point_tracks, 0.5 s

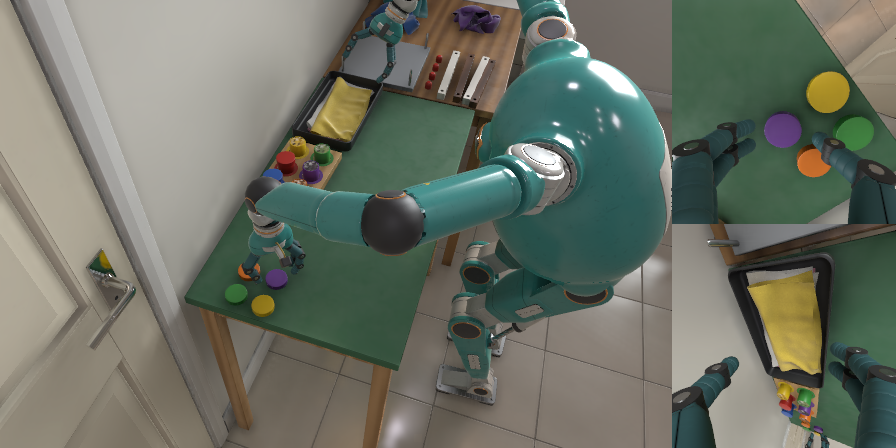R 79 -439 1525, -49 68 54, 82 58 1, 100, tips 0 -59 146, 12 58 147, -12 57 147. L -131 102 1187, 0 65 76, -90 32 -28, 62, tips 0 40 146, 12 -39 146, -12 -39 146. Base. Camera 1009, 1 -65 -76
0: (387.3, 25.8, 1.460)
1: (346.0, 51.3, 1.524)
2: (381.4, 76.5, 1.526)
3: (0.000, -0.059, 0.146)
4: (0.012, 0.058, 0.147)
5: (-0.012, 0.057, 0.147)
10: (269.3, 234.9, 1.096)
11: (256.3, 277.2, 1.175)
12: (291.8, 264.0, 1.199)
13: (0.000, 0.040, 0.146)
14: (0.012, -0.039, 0.146)
15: (-0.012, -0.039, 0.146)
base: (0.000, 0.000, 0.000)

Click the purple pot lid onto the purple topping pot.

0: (387.3, 25.8, 1.460)
1: (346.0, 51.3, 1.524)
2: (381.4, 76.5, 1.525)
5: (-0.012, 0.058, 0.147)
10: (269.7, 238.7, 1.108)
11: (256.8, 280.3, 1.188)
12: (291.9, 267.1, 1.211)
